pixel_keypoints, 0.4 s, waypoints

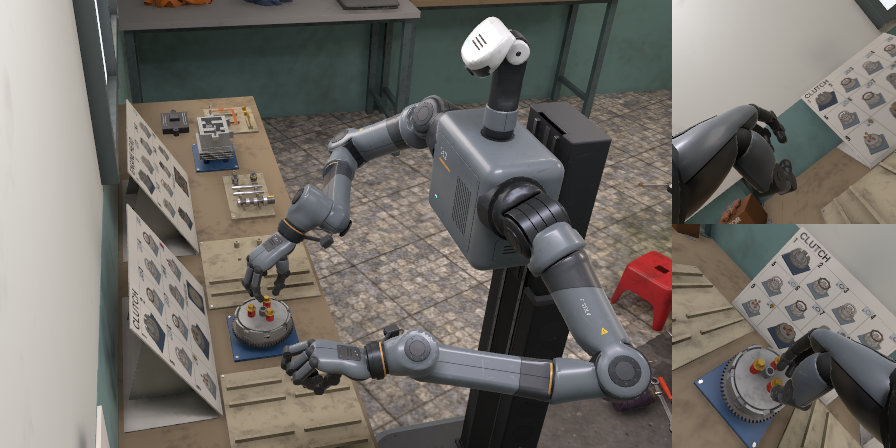R -153 151 1659, -8 85 52, -87 20 -45, 23, tips 17 27 124, 25 66 125, 6 67 125, -13 40 67. L -71 276 1308, -68 63 37, 73 54 42, 13, tips 17 -26 108, 26 -67 110, 6 -44 75, -13 -40 67. Base. Camera 1154, 4 -83 -55

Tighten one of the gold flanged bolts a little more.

R421538489428598494413614483t500500500i500500500m500500500r500500500 L506674500t500500500i500500500m500500500r500500499 B500500500
